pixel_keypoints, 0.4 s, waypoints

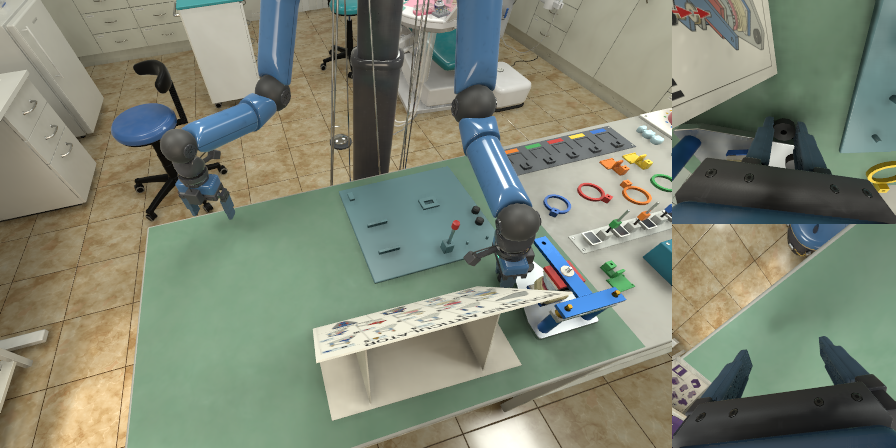R -338 -35 904, 4 62 79, 99 9 -13, 94. L 419 131 818, 27 60 75, 3 -79 61, 30. Base. Camera 761, -4 -62 -79

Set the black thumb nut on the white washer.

R361433500 L675530477666559477671581482 B500500500
